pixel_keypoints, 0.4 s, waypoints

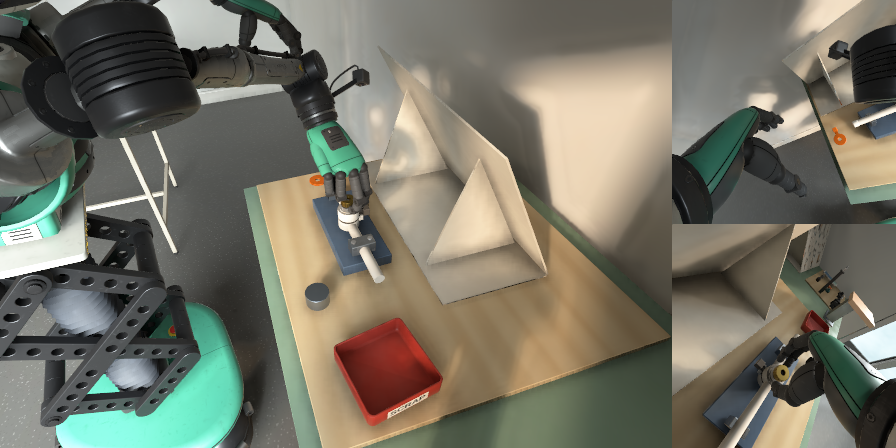R 23 -47 700, 5 74 67, 52 56 -65, 31, tips 15 24 124, 24 70 125, 6 70 126, -10 40 66, -21 39 59. L -127 -308 755, 4 74 67, -89 34 -31, 96, tips 15 12 123, 21 -106 124, 4 -106 125, -13 -107 122, -28 -104 102. Camera 533, -5 -74 -67

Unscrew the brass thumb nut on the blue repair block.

R510370503507447504515472499t500500500i500500500m500500500r500500500l500499500 L423155499
